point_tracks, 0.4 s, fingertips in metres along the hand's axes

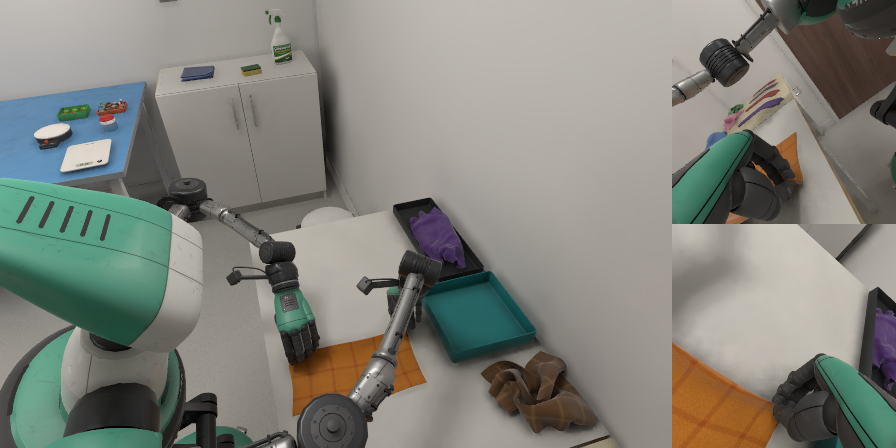R 143 230 947, 11 93 35, -16 -33 93, 0, tips 17 45 122, 22 56 126, 4 52 124, -13 50 122, -27 52 109. L -89 279 910, 14 92 36, -25 -32 92, 0, tips 15 -45 121, 21 -58 125, 4 -55 124, -13 -52 122, -28 -54 109. Base. Camera 802, -5 -78 -63
0: (396.6, 279.2, 0.905)
1: (401.3, 329.8, 0.937)
2: (398.6, 324.8, 0.956)
3 thumb: (0.017, 0.045, 0.122)
4 index: (0.022, 0.056, 0.126)
5 middle: (0.004, 0.052, 0.124)
6 ring: (-0.013, 0.050, 0.122)
7 little: (-0.027, 0.052, 0.109)
10: (282.6, 306.0, 0.866)
11: (292.4, 351.5, 0.919)
12: (293.8, 357.1, 0.900)
13 thumb: (0.015, -0.045, 0.121)
14 index: (0.021, -0.058, 0.125)
15 middle: (0.004, -0.055, 0.124)
16 ring: (-0.013, -0.052, 0.122)
17 little: (-0.028, -0.054, 0.109)
base: (0.000, 0.000, 0.000)

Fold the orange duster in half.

0: (395.6, 277.2, 0.908)
1: (401.9, 330.4, 0.931)
2: (396.4, 320.3, 0.969)
3 thumb: (0.015, 0.027, 0.125)
4 index: (0.021, 0.065, 0.126)
5 middle: (0.004, 0.066, 0.126)
6 ring: (-0.013, 0.066, 0.122)
7 little: (-0.028, 0.066, 0.109)
10: (282.3, 303.6, 0.870)
11: (291.2, 345.7, 0.933)
12: (294.5, 358.2, 0.892)
13 thumb: (0.015, -0.025, 0.125)
14 index: (0.021, -0.067, 0.126)
15 middle: (0.004, -0.067, 0.126)
16 ring: (-0.013, -0.067, 0.122)
17 little: (-0.028, -0.068, 0.109)
